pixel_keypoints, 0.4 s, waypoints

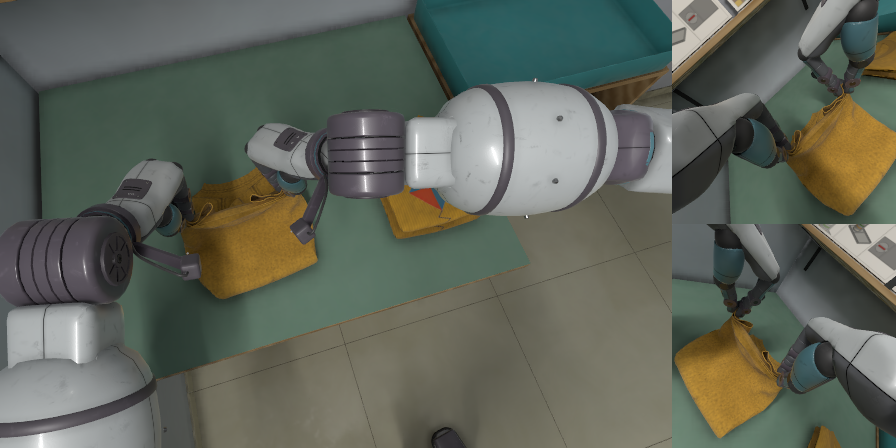R -84 -64 634, -6 30 95, -76 -63 15, 0, tips 19 48 154, 25 65 155, 6 62 154. L -237 -10 606, -6 30 95, 2 95 -30, 0, tips 15 -52 153, 27 -65 155, 6 -63 155. Base. Camera 721, 2 -38 -93

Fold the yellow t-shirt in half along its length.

R452410361459462393448449391t505530488i504479492m501493496 L309479354341522388342501386t509473490i502521492m501509495
